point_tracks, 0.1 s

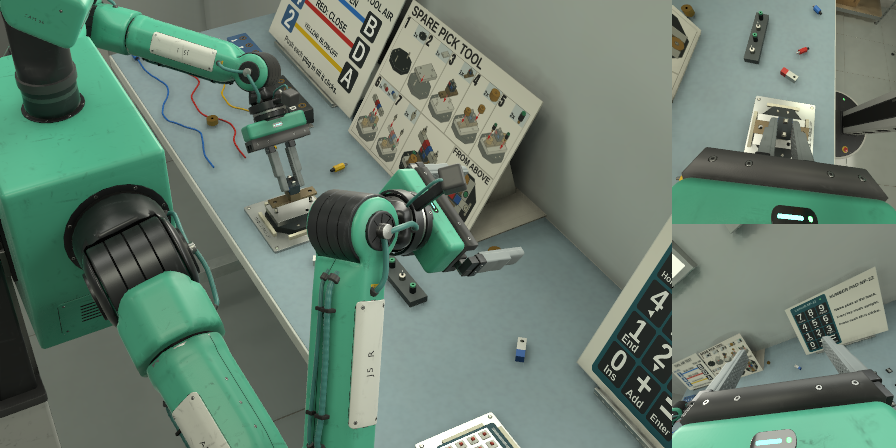R 168 -11 1205, 73 -6 68, 47 78 -43, 110. L -80 -74 1907, 29 95 7, -90 30 -33, 19. Base. Camera 2125, -2 -77 -64
0: (410.8, 220.0, 1.123)
1: (452.9, 170.6, 1.232)
2: (512.6, 258.4, 1.177)
10: (271.1, 118.3, 1.899)
11: (280.8, 185.1, 1.900)
12: (300.6, 178.9, 1.913)
base: (0.000, 0.000, 0.000)

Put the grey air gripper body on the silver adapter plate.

0: (410.8, 220.1, 1.123)
1: (453.0, 170.7, 1.232)
2: (512.7, 258.4, 1.177)
10: (271.6, 119.3, 1.901)
11: (285.8, 184.5, 1.906)
12: (296.0, 181.4, 1.913)
